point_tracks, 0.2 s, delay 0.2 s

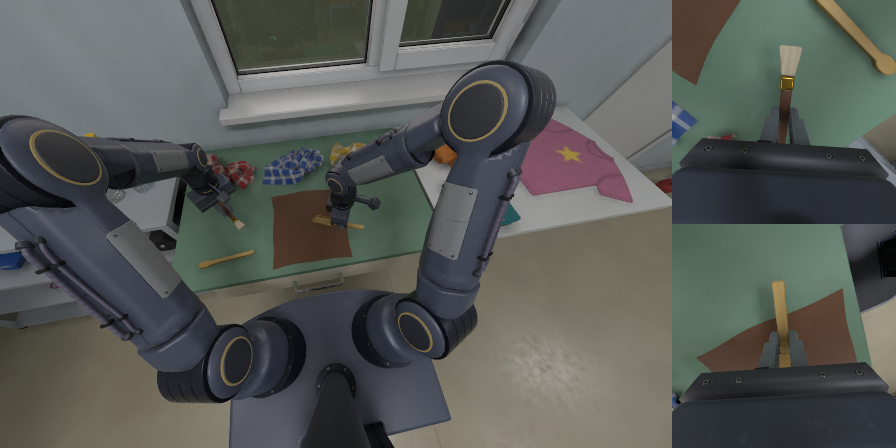R 19 -3 721, 0 49 87, -21 85 -48, 13. L -353 -42 721, 0 50 87, -69 63 -36, 13. Base. Head -10 60. Camera 1432, 0 -49 -87
0: (341.8, 200.2, 0.617)
1: (341.9, 217.7, 0.729)
2: (340.0, 226.4, 0.713)
10: (206.8, 186.0, 0.617)
11: (220.8, 213.0, 0.715)
12: (229.7, 206.7, 0.727)
base: (0.000, 0.000, 0.000)
head: (-0.178, 1.051)

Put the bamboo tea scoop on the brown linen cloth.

0: (323.8, 202.9, 0.613)
1: (325.4, 220.5, 0.725)
2: (325.4, 228.5, 0.710)
10: (207.5, 188.6, 0.610)
11: (222.6, 215.6, 0.708)
12: (229.6, 209.1, 0.720)
